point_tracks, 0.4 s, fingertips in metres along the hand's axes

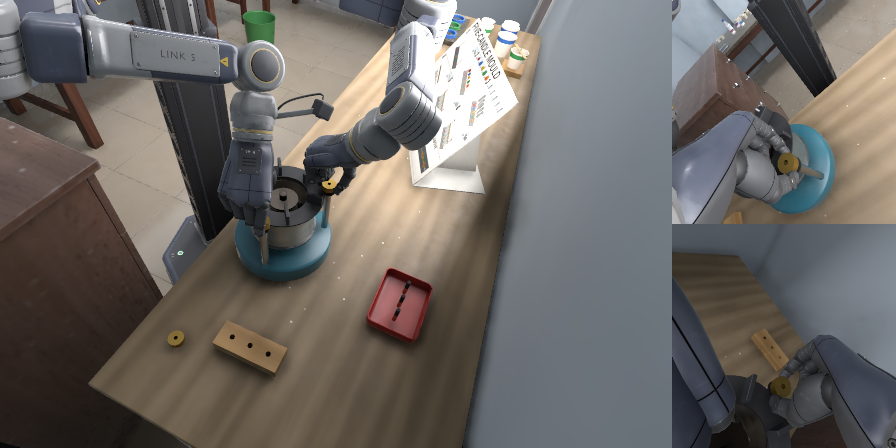R -124 -4 611, -10 63 77, -2 77 -64, 10, tips 15 30 124, 15 65 125, 7 45 63, -10 43 56, -22 41 51. L -13 -73 680, -10 62 77, 85 46 -26, 11, tips 16 -29 124, 16 -65 125, 7 -45 63, -10 -43 56, -22 -42 51. Base. Camera 649, 10 -63 -77
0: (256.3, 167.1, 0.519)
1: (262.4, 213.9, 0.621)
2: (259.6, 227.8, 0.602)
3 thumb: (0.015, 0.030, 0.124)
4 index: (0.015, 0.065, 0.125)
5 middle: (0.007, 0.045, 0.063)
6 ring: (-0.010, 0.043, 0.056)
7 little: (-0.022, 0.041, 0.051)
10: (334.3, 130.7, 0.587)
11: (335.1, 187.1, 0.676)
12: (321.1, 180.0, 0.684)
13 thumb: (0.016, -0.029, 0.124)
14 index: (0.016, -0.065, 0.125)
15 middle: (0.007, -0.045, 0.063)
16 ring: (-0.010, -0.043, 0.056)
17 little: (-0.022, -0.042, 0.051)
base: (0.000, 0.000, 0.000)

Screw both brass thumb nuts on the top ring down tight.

0: (255.6, 167.1, 0.518)
1: (259.7, 212.9, 0.621)
2: (261.3, 229.0, 0.600)
3 thumb: (0.015, 0.026, 0.124)
4 index: (0.015, 0.069, 0.125)
6 ring: (-0.011, 0.043, 0.056)
7 little: (-0.021, 0.041, 0.051)
10: (334.6, 129.8, 0.588)
11: (337.3, 185.5, 0.679)
12: (319.5, 180.0, 0.683)
13 thumb: (0.016, -0.025, 0.124)
14 index: (0.017, -0.068, 0.125)
